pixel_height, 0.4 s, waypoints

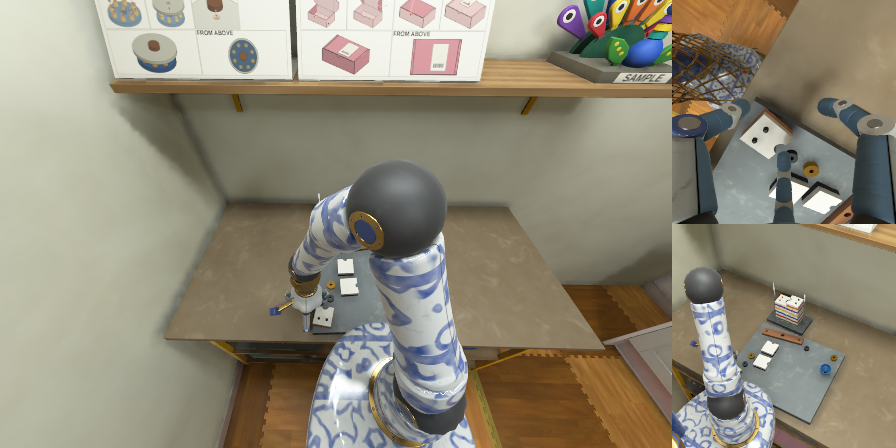R -88 692 252, -7 100 -4, -8 4 100, 82, tips 0 -49 146, 43 24 146, -42 24 147. Base. Camera 776, 0 75 66, 100 0 0

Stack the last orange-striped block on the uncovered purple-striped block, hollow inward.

R306310085500500500501t500500500i500500500m500500500 B501450500
